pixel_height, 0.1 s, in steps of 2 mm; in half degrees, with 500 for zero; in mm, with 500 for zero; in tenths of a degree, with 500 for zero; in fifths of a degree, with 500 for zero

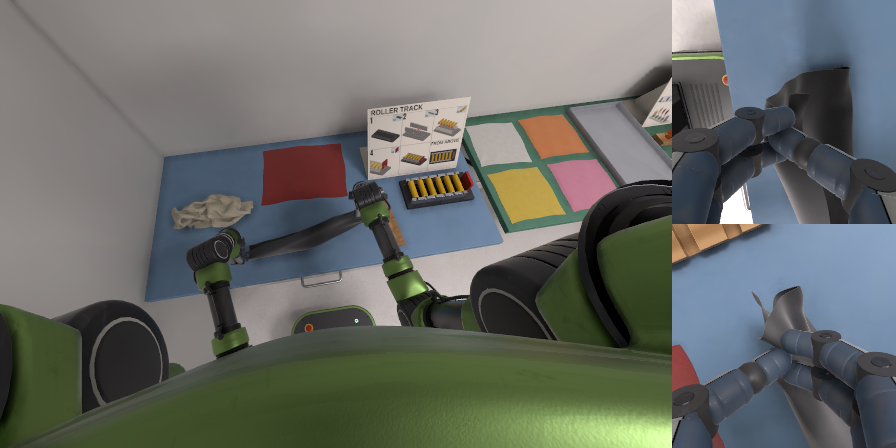R 89 849 434, 0 100 0, 3 0 -100, 0, tips 0 -4 141, 12 7 144, -12 5 144. L -319 827 256, 0 100 0, -2 0 100, 0, tips 0 -1 140, 12 -2 143, -12 -2 143. Base. Head -9 66. Camera 1764, 0 91 41, 100 0 0

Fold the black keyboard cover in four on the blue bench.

R355202463500500500500t500519488i500483491m500484492 L237243484500500500500t500483489i500515492m500515492
